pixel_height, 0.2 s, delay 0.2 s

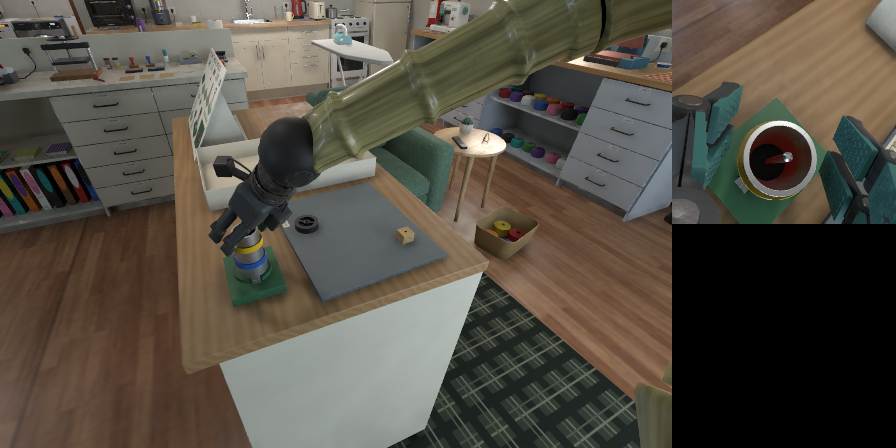R -172 359 466, -51 79 34, 55 0 83, 71. Camera 476, 0 60 80, 100 0 0

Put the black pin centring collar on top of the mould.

R239223129500500500499
